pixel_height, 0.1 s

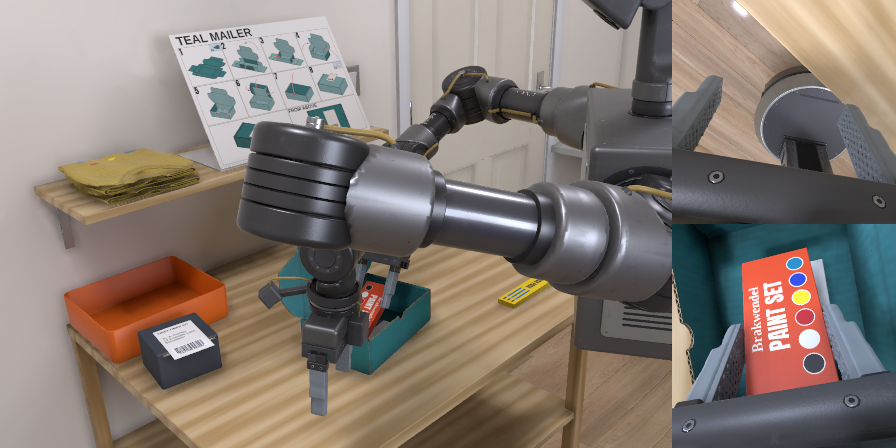R 34 635 1183, -28 86 -42, -82 1 57, 59. L -36 538 765, -8 100 3, 32 0 95, 91. Camera 714, -2 37 93, 100 6 0

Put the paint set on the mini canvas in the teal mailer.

R370304065500500500490 L331382176500500500500
